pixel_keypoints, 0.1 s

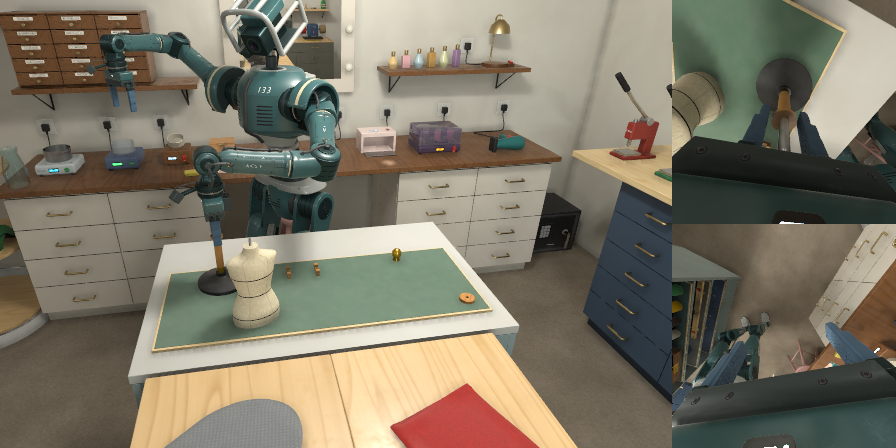R -757 -423 1667, 0 89 45, -77 -29 57, 110. L -310 34 1209, 0 89 45, -32 -43 84, 39. Base. Camera 730, 0 -89 -45

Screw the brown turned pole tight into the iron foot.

R282271500 L375454500374512495387524505 B500500500
